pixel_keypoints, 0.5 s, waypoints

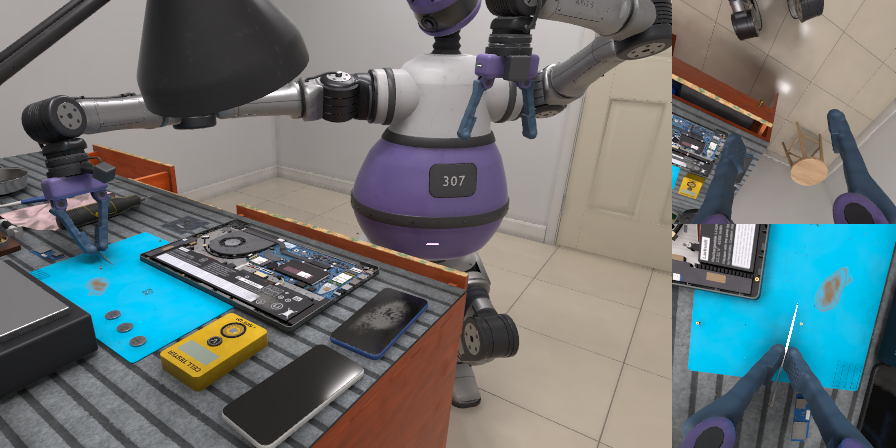R -405 36 798, 20 96 20, -67 28 -69, 1. L 269 -154 793, -1 92 38, 99 -4 13, 100. Camera 1126, 1 -92 -38

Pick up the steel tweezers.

R239432507266534501257538505 L669247500
